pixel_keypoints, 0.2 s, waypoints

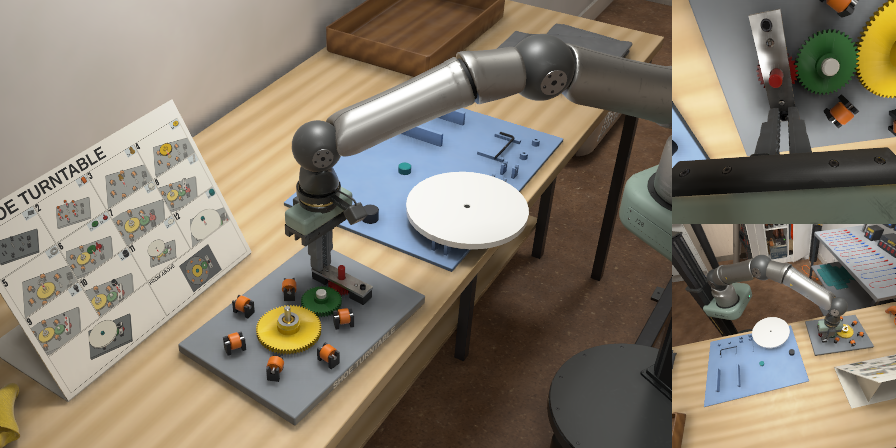R -25 60 1474, 1 79 61, -69 45 -57, 9. Base. Camera 1003, -1 -79 -61

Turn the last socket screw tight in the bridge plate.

R482465500490550496478553504 B500500500
